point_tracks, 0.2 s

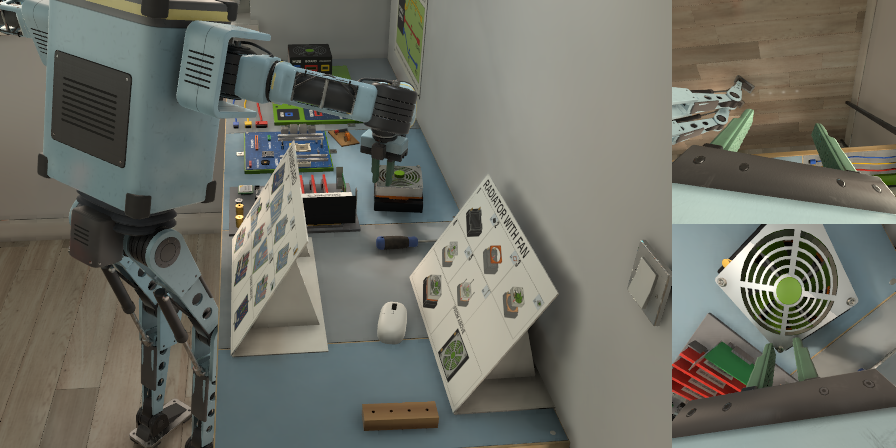R 119 -115 1977, -2 85 53, 89 26 -37, 26. L -640 -460 2158, -3 84 54, 20 -52 83, 82. Base. Camera 1021, 2 -85 -53
0: (383.8, 136.0, 1.913)
1: (373.1, 176.1, 1.986)
2: (389.4, 180.3, 1.969)
10: (101.5, 17.1, 2.093)
11: (115.1, 53.2, 2.200)
12: (98.9, 65.7, 2.115)
base: (0.000, 0.000, 0.000)

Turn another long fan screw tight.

0: (383.6, 135.8, 1.914)
1: (372.6, 176.7, 1.983)
2: (389.8, 179.6, 1.972)
